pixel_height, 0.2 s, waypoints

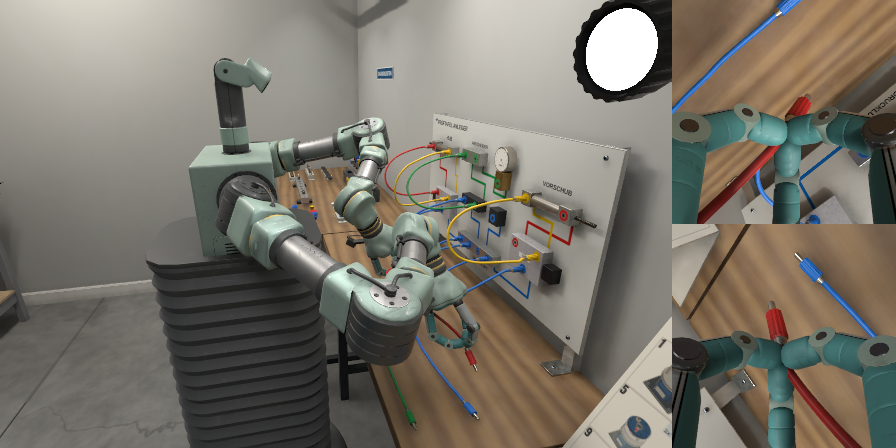R 234 496 621, 38 85 -37, -34 49 80, 1, tips 0 -9 135, 8 2 132, -7 2 131. L 151 471 899, 50 83 23, -4 -25 97, 0, tips 0 10 134, 8 -2 132, -7 -1 131. Base. Camera 610, -1 35 93, 100 4 0

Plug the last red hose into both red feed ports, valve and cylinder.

R475323152502481485520t500522479i473487473m526487474 L407266155492510479520t500480480i473513473m526513473 B500500500
